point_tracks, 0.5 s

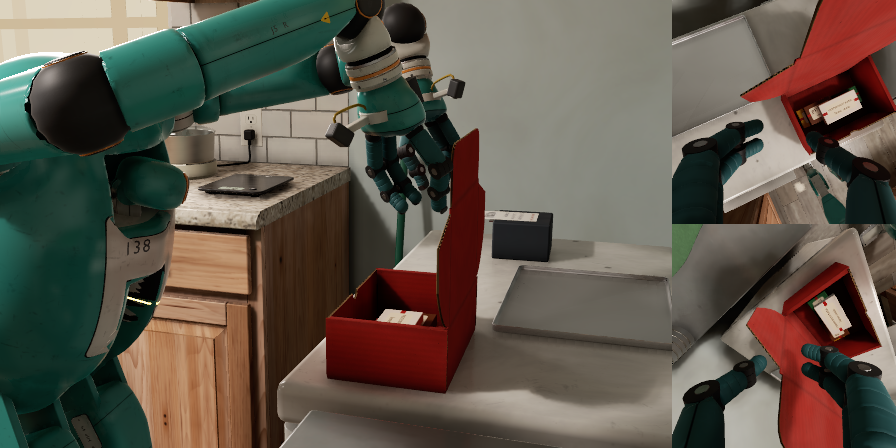R 99 -30 950, 36 86 35, -57 -10 82, 37, tips 0 -28 145, 12 27 146, -12 27 146. L 151 -71 1232, 22 97 -4, -72 14 -68, 46, tips 0 33 145, 12 -30 146, -12 -30 146. Base. Camera 435, -1 -97 -23
0: (386.0, 102.7, 0.908)
1: (436.9, 199.1, 0.927)
2: (404.7, 195.5, 0.974)
3: (0.000, -0.028, 0.145)
4: (0.012, 0.027, 0.146)
5: (-0.012, 0.027, 0.146)
10: (417.4, 98.9, 1.236)
11: (421.1, 178.3, 1.209)
12: (449.1, 173.9, 1.254)
13: (0.000, 0.033, 0.145)
14: (0.012, -0.030, 0.146)
15: (-0.012, -0.030, 0.146)
base: (0.000, 0.000, 0.000)

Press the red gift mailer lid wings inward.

0: (385.9, 102.7, 0.908)
1: (436.9, 199.1, 0.927)
2: (404.6, 195.5, 0.974)
10: (445.6, 86.6, 1.210)
11: (443.1, 167.2, 1.182)
12: (480.4, 163.2, 1.211)
14: (0.012, -0.032, 0.146)
15: (-0.012, -0.032, 0.146)
